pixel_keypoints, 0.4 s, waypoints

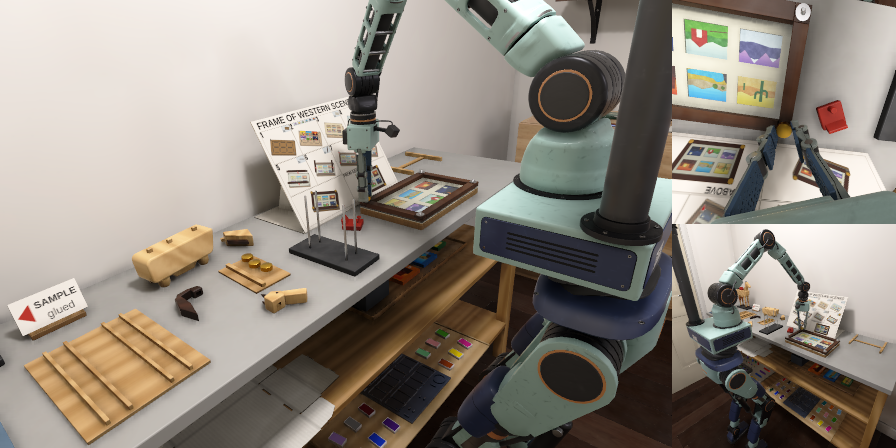R 77 -85 1181, 5 91 41, -30 41 -86, 26. Base. Camera 477, -6 -91 -41

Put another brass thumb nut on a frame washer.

R527382499531444502525454496 B500500500
